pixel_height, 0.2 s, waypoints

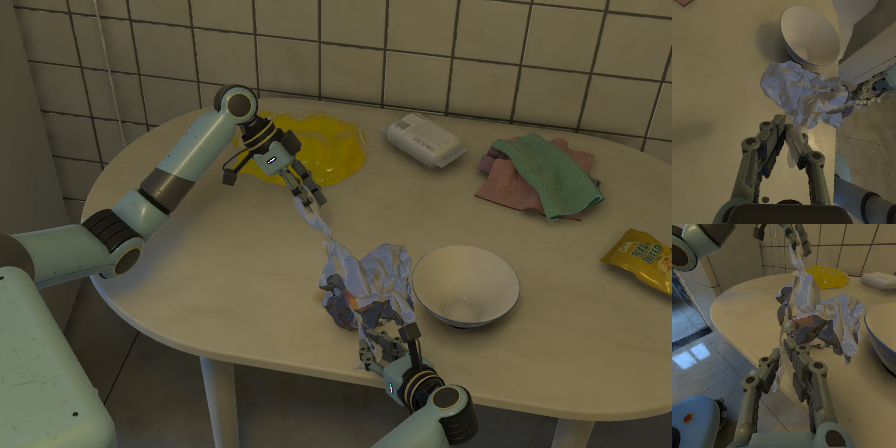R 63 1155 960, -50 29 81, 85 1 52, 1. L -27 1075 1211, 59 76 -28, -5 -31 -95, 0. Camera 1234, 1 68 73, 100 -1 0

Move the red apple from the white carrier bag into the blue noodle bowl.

R368345079500500500499 L311202157500500500500
